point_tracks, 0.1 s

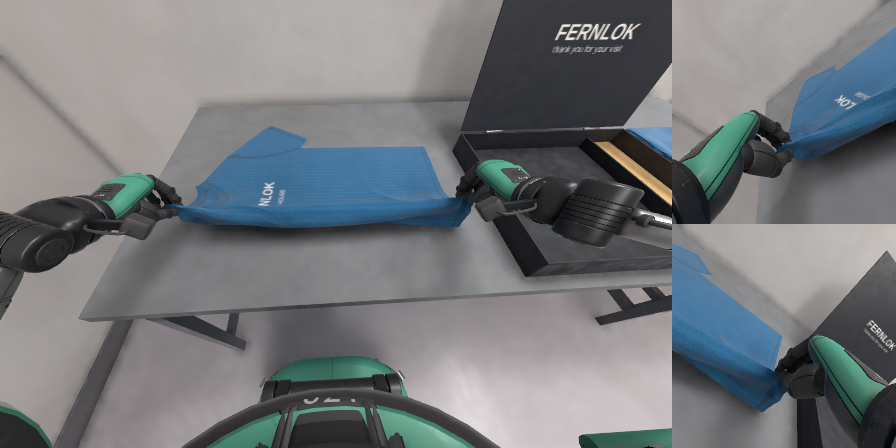R 273 -57 475, -2 28 96, -5 -96 28, 0, tips 14 51 120, 22 55 125, 3 57 125, -12 51 122, -27 53 109. L -331 -27 450, -3 29 96, 5 96 -29, 0, tips 19 -45 122, 24 -60 126, 5 -59 126, -12 -52 122, -28 -54 109. Base. Camera 461, 1 -58 -81
0: (506.7, 166.4, 0.360)
1: (464.8, 200.4, 0.473)
2: (462.8, 191.7, 0.478)
3: (0.014, 0.051, 0.120)
4: (0.022, 0.055, 0.125)
5: (0.003, 0.057, 0.125)
6: (-0.012, 0.051, 0.122)
7: (-0.027, 0.053, 0.109)
10: (116.1, 181.9, 0.335)
11: (169.2, 214.3, 0.447)
12: (170.8, 204.9, 0.453)
13: (0.019, -0.045, 0.122)
14: (0.024, -0.060, 0.126)
15: (0.005, -0.059, 0.126)
16: (-0.012, -0.052, 0.122)
17: (-0.028, -0.054, 0.109)
base: (0.000, 0.000, 0.000)

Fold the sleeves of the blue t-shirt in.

0: (506.1, 184.9, 0.364)
1: (464.0, 213.4, 0.477)
2: (462.1, 204.6, 0.482)
3: (0.020, 0.075, 0.105)
4: (0.019, 0.036, 0.116)
5: (0.005, 0.047, 0.120)
7: (-0.028, 0.053, 0.109)
10: (119.5, 200.2, 0.339)
11: (171.4, 226.8, 0.452)
12: (172.8, 217.3, 0.457)
13: (0.020, -0.073, 0.105)
14: (0.020, -0.038, 0.116)
15: (0.005, -0.047, 0.120)
16: (-0.013, -0.052, 0.121)
